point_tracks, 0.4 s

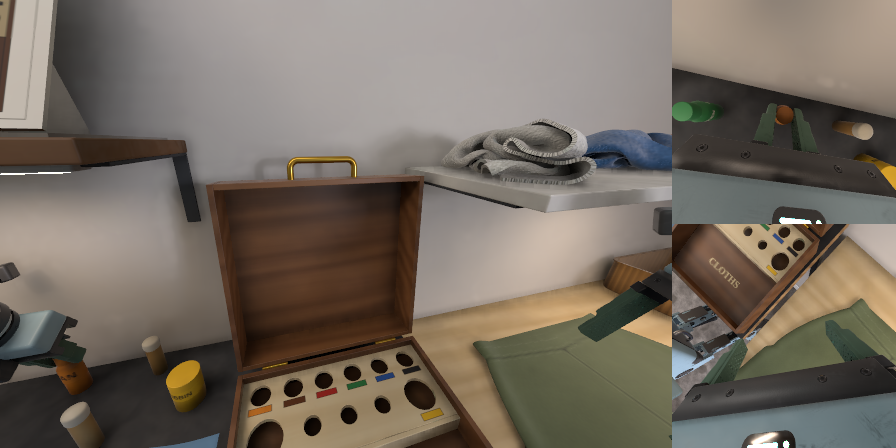R 302 150 225, -43 79 44, 34 -32 89, 110. L -438 213 359, -12 65 75, 97 -9 24, 22. Base. Head -9 20. Camera 397, 0 -94 -34
0: (795.9, 295.7, 0.171)
1: (709.6, 451.8, 0.167)
2: (591.6, 325.8, 0.282)
10: (-17.6, 335.6, 0.269)
11: (78.1, 352.8, 0.364)
12: (45.4, 358.9, 0.354)
base: (0.000, 0.000, 0.000)
head: (-0.149, 0.350)

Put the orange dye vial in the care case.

0: (795.1, 295.7, 0.172)
1: (709.0, 451.4, 0.168)
2: (591.4, 325.7, 0.283)
10: (-23.9, 333.1, 0.264)
11: (72.7, 351.7, 0.358)
12: (43.8, 357.0, 0.350)
